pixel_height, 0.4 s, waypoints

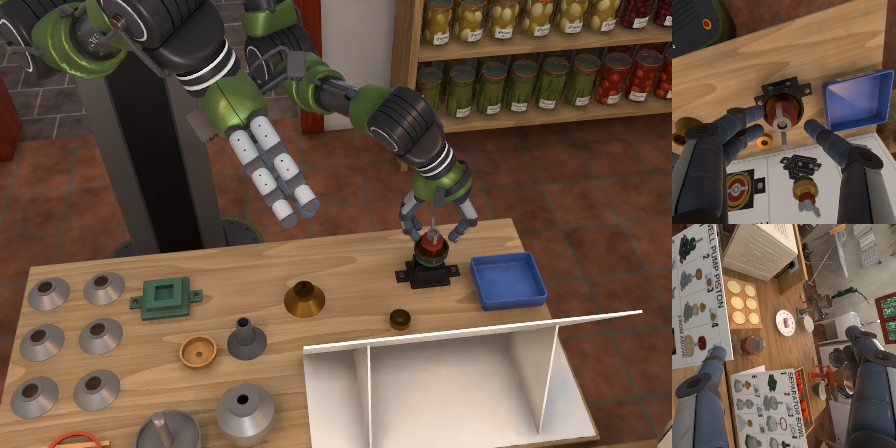R -39 484 459, 55 57 -61, -1 -73 -69, 126, tips 0 -75 146, 12 74 147, -12 74 147. L 157 850 744, 0 100 0, 98 0 -22, 44, tips 0 31 145, 12 -30 147, -12 -30 147. Camera 968, -1 74 67, 100 1 0

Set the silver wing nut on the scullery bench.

R299204484 L434230118500484500488t500493500i500507500m500507500
